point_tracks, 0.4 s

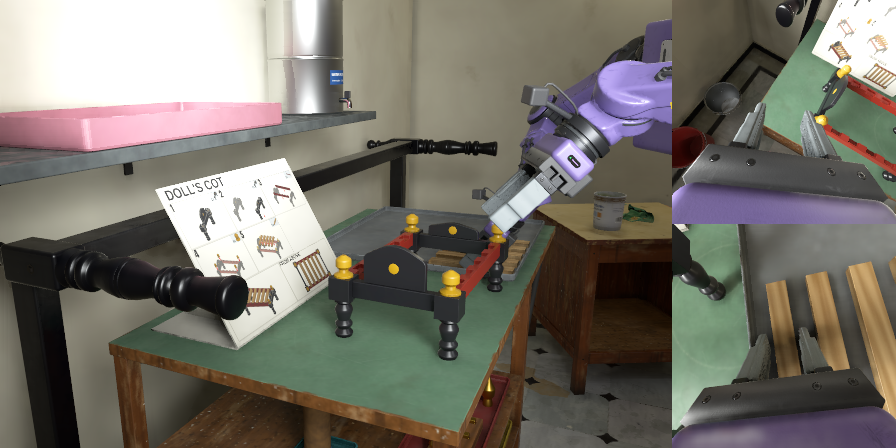R 314 85 1360, -53 71 45, 44 -22 87, 41. L 215 -14 766, -69 68 24, 9 -25 97, 50. Base. Camera 1204, -1 -97 -25
0: (502.1, 222.7, 1.306)
1: (465.0, 262.8, 1.333)
2: (471.3, 255.6, 1.387)
10: (569.1, 148.2, 0.737)
11: (492.8, 206.7, 0.799)
12: (502.6, 218.9, 0.732)
base: (0.000, 0.000, 0.000)

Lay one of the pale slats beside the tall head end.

0: (502.2, 221.2, 1.305)
1: (467.1, 259.0, 1.350)
2: (469.3, 256.5, 1.368)
10: (569.0, 148.2, 0.737)
11: (492.8, 206.7, 0.800)
12: (502.6, 218.9, 0.732)
